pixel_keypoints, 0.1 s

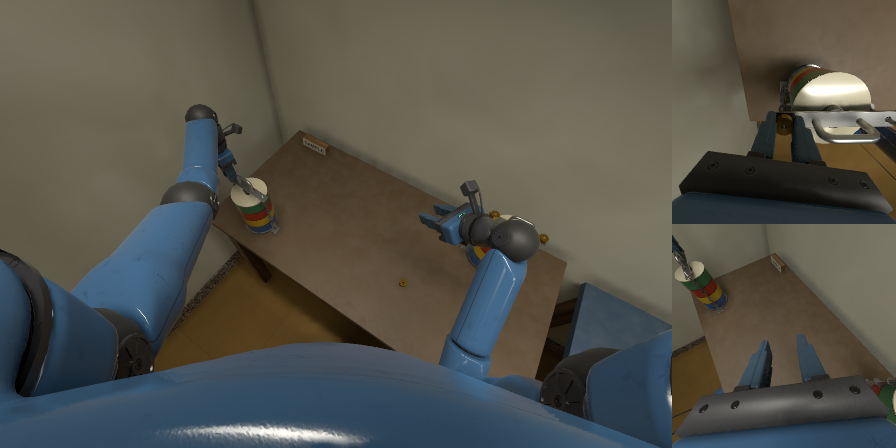R 241 -25 694, -34 -25 91, 85 -50 19, 36. L -355 -165 921, 0 50 86, 68 63 -37, 24. Base. Camera 1697, 0 -50 -87

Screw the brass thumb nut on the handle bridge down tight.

R631502500 L381386499395428503393422496 B500500500
